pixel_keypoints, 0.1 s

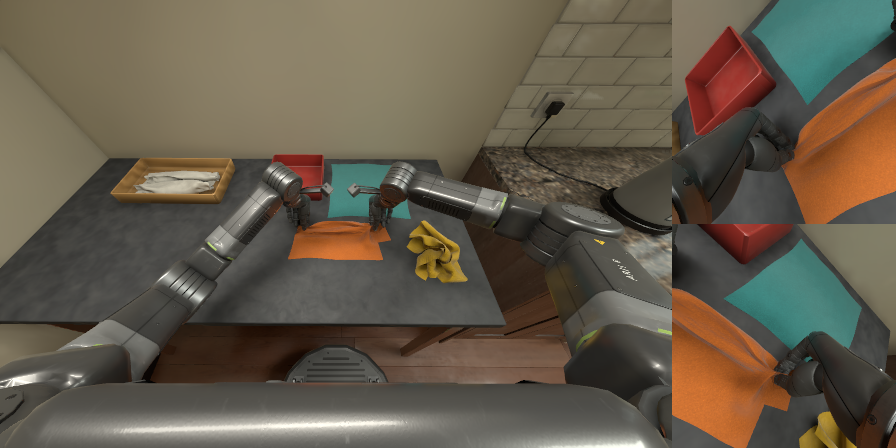R 123 4 713, 0 82 57, -7 -57 82, 0, tips 15 39 125, 22 51 126, 8 53 127, -13 47 122, -27 49 110. L -101 3 715, 0 82 57, -7 57 -82, 0, tips 16 -39 125, 22 -49 125, 8 -51 127, -13 -47 122, -28 -49 109. Base. Head 0 53. Camera 593, 0 -60 -80

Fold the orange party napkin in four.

R541444504538499498537492508t505537480i496477489m497487493r500500500l500500500 L464443503t503463481i496520490m497512493r500500500l500500500
